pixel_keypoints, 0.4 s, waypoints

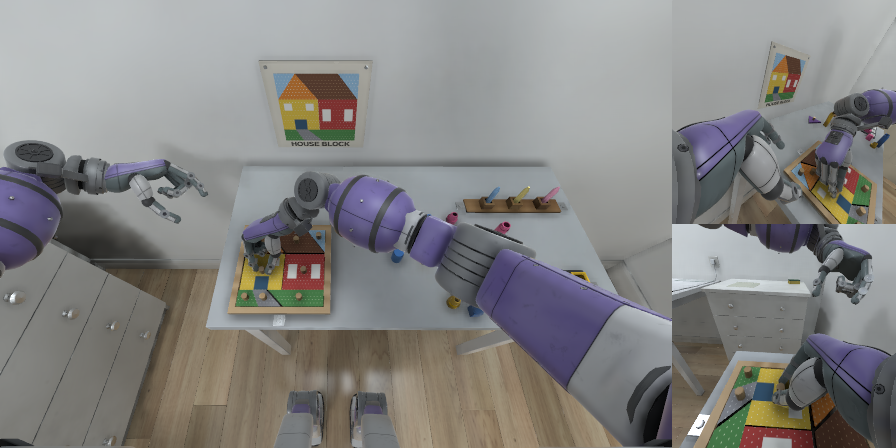R -161 93 599, -13 87 48, -97 -20 11, 5, tips 15 32 125, 16 59 126, 6 44 69, -10 41 61. L -297 -41 557, 66 66 35, -50 74 -45, 38, tips 15 -10 124, 15 -83 125, 6 -44 74, -10 -40 66. Base. Head 0 59. Camera 592, 0 -52 -86

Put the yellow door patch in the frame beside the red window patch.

R428479469437559466417551470t500484499i500518499m500500502r500500504 L298402500341486498364452502t500500500i500500500m499500500r500500500 B500500500
